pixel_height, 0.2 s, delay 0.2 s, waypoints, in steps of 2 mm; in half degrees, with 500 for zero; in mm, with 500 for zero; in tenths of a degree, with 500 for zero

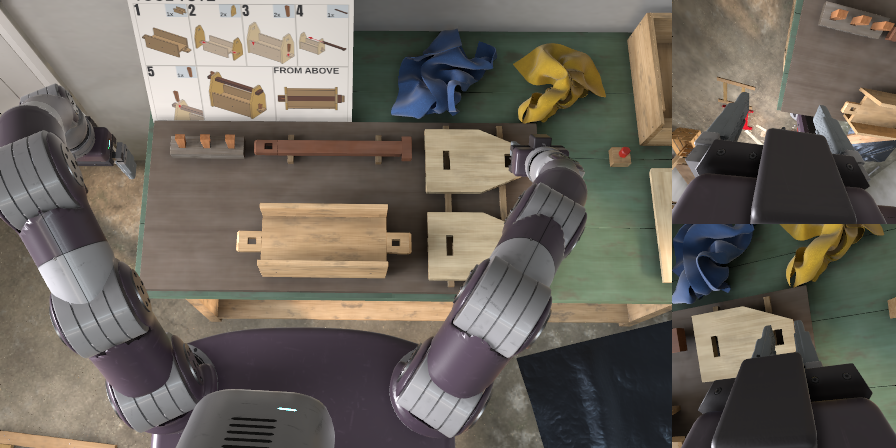R 355 1298 540, -1 82 57, 100 2 0, 30. L -414 1143 443, 0 100 0, 100 0 -1, 94. Base. Camera 2192, -1 96 29, 100 1 0

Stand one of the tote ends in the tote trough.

R524151441501501499500 L100168525 B500500500
